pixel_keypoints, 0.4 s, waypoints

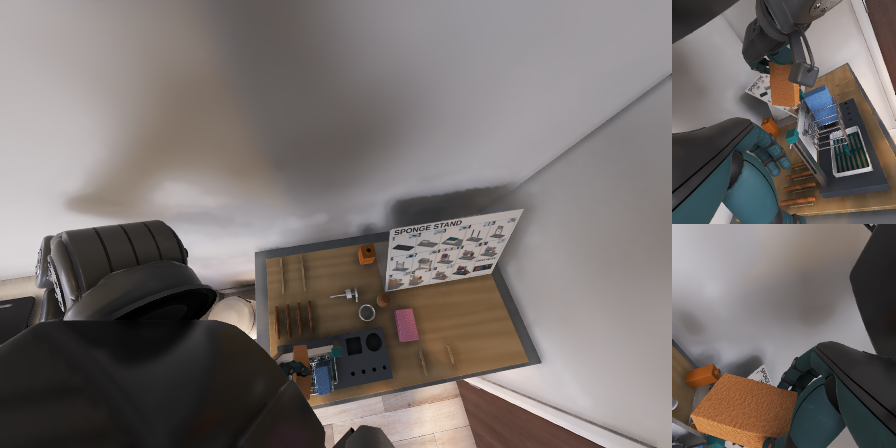R -78 334 470, 73 0 68, 8 -99 -9, 48, tips 15 15 124, 24 78 125, 6 78 125, -10 41 62. L -300 405 525, 18 28 94, -82 58 -2, 52, tips 15 -13 125, 23 -81 126, 7 -80 125, -10 -40 66. Base. Camera 888, 0 -39 -92

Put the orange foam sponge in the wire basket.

R400785576461772509458729555t500503500i500498500m500499500r500500500 L326798500358770500386741500m500501500r500500500 B500500500
